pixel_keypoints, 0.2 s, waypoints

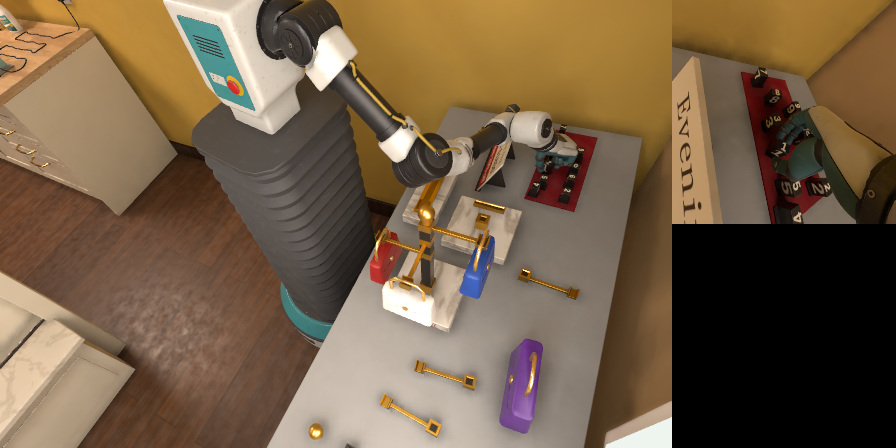R 587 -162 1106, 19 58 79, 93 -37 5, 27, tips 15 26 124, 24 68 125, 6 68 125, -10 40 66, -21 39 60. Base. Camera 930, -19 -58 -79

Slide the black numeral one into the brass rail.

R720364504700418503719408503t500500500i500500500m500500500l500500500 B500500500
